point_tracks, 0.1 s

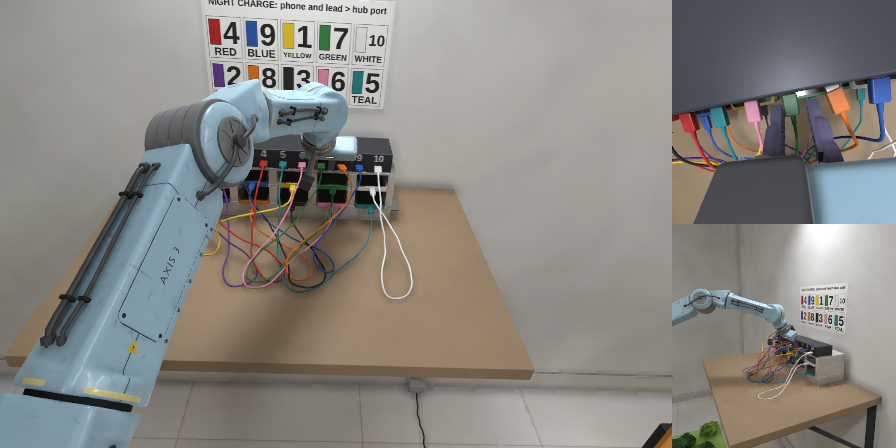R -39 -129 990, -5 37 93, 100 4 4, 23. Camera 609, 5 -83 -56
0: (317.8, 132.3, 0.879)
1: (306.8, 162.8, 0.990)
2: (326.7, 163.7, 0.991)

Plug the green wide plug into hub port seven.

0: (318.0, 132.2, 0.878)
1: (305.4, 162.6, 0.988)
2: (328.6, 163.7, 0.990)
